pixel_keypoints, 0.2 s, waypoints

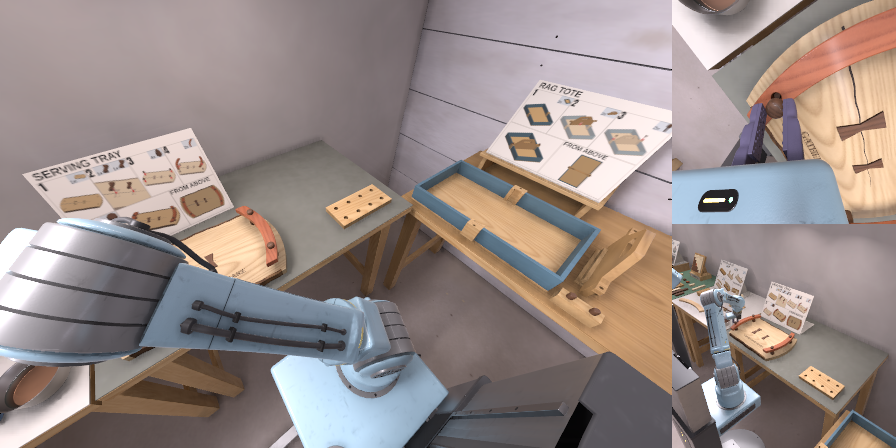R -519 205 502, -33 71 62, -33 -70 63, 20. Base. Camera 616, 0 -67 -75

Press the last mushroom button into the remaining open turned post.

R249596506266645517269632492 B500500500
